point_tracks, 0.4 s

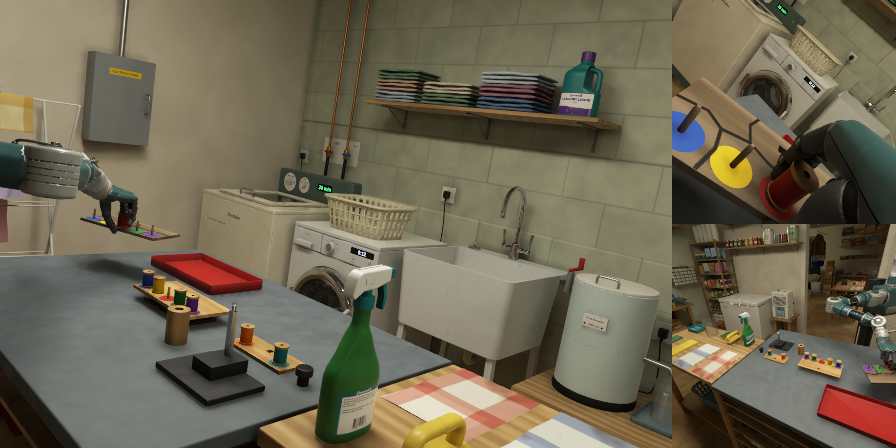R -588 3 1555, -1 89 45, 40 -41 82, 32, tips 15 24 124, 24 70 125, 6 70 125, -10 43 56, -22 42 51. Base. Camera 454, 15 -98 -15
0: (112.1, 183.3, 1.501)
1: (112.5, 227.9, 1.533)
2: (126.0, 220.2, 1.576)
3: (0.015, 0.024, 0.124)
4: (0.024, 0.070, 0.125)
5: (0.006, 0.070, 0.125)
6: (-0.010, 0.043, 0.056)
7: (-0.022, 0.042, 0.051)
base: (0.000, 0.000, 0.000)

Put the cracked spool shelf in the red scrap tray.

0: (145.9, 195.8, 1.538)
1: (149.0, 238.3, 1.575)
2: (159.2, 233.0, 1.603)
3: (0.017, 0.042, 0.119)
4: (0.022, 0.060, 0.122)
5: (0.006, 0.062, 0.123)
7: (-0.021, 0.041, 0.051)
